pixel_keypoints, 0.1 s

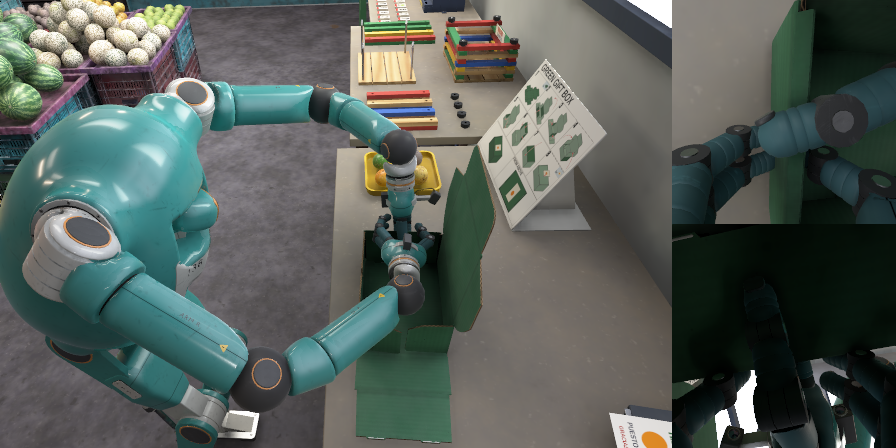R 147 4 1083, 10 -53 84, -99 -15 3, 53, tips 0 -34 145, 12 37 147, -12 36 147. L 151 49 1112, 10 87 48, -11 49 -87, 9, tips 0 14 144, 12 -12 144, -12 -12 144. Base. Camera 790, -4 -78 -63

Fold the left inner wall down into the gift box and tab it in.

R566559509583516509547508509t500497500i500499499 L564459499566534502565527495t500479488i500513495m500513495 B500500500
